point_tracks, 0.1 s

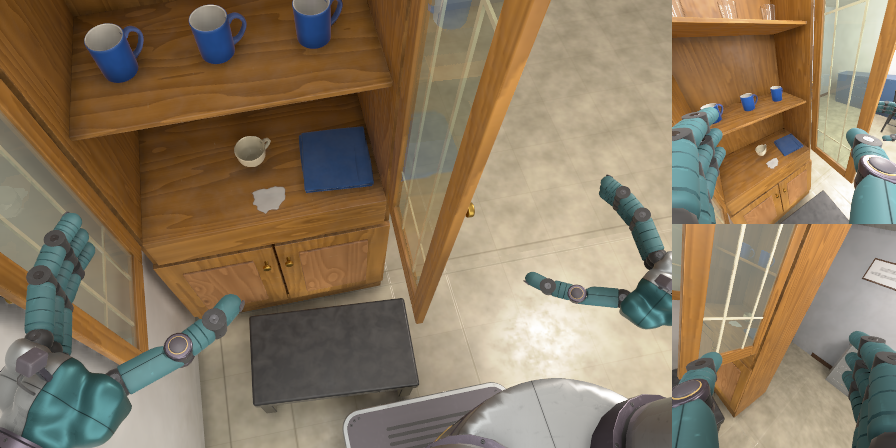R 485 26 1094, -68 -58 45, 62 -78 -6, 202, tips 0 -119 232, 37 116 235, 0 116 235, -37 116 235. L -255 72 731, 37 -74 56, 92 38 -12, 202, tips 0 120 232, 37 -117 234, 0 -117 234, -37 -117 234. Camera 2034, -3 -46 -89
0: (629.2, 272.6, 1.040)
1: (539.1, 278.4, 1.101)
2: (610.0, 192.9, 1.087)
3: (0.000, -0.119, 0.232)
4: (0.037, 0.116, 0.235)
5: (0.000, 0.116, 0.235)
6: (-0.037, 0.116, 0.235)
10: (91.1, 354.0, 0.664)
11: (219.8, 308.5, 0.718)
12: (75.7, 245.0, 0.744)
13: (0.000, 0.120, 0.232)
14: (0.037, -0.117, 0.234)
15: (0.000, -0.117, 0.234)
16: (-0.037, -0.117, 0.234)

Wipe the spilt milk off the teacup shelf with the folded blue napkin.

0: (629.5, 272.6, 1.040)
1: (539.3, 278.4, 1.101)
2: (610.2, 192.9, 1.087)
10: (91.3, 353.8, 0.664)
11: (220.0, 308.4, 0.718)
12: (75.9, 244.8, 0.744)
